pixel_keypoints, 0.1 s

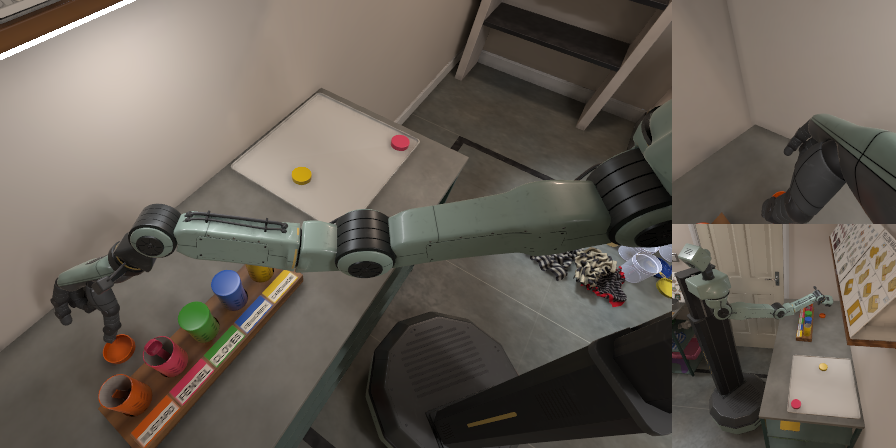R -463 189 664, -22 91 36, -95 -29 15, 50, tips 20 9 149, 20 104 150, 8 53 90, -14 48 80. Base. Camera 822, 4 -56 -83

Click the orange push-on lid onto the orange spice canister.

R257575528276665525242645526t500499500i500500500m500500500r500500500 B500500500
